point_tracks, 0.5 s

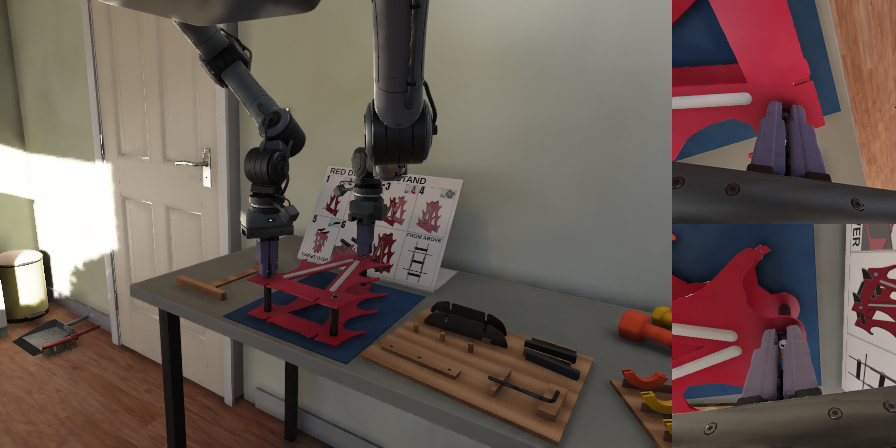R 70 60 1039, -4 97 23, 51 -18 84, 8. L -140 91 875, -3 97 24, -90 8 -44, 7. Base. Camera 400, 4 -97 -24
0: (366.4, 199.1, 1.012)
1: (361.1, 249.2, 1.027)
2: (366.3, 246.6, 1.051)
10: (266.2, 210.1, 0.847)
11: (260.0, 268.5, 0.869)
12: (273.0, 266.8, 0.881)
base: (0.000, 0.000, 0.000)

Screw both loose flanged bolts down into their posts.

0: (366.3, 199.1, 1.012)
1: (359.4, 247.9, 1.037)
2: (367.4, 247.7, 1.042)
10: (265.7, 209.5, 0.848)
11: (261.5, 266.4, 0.879)
12: (270.4, 267.8, 0.872)
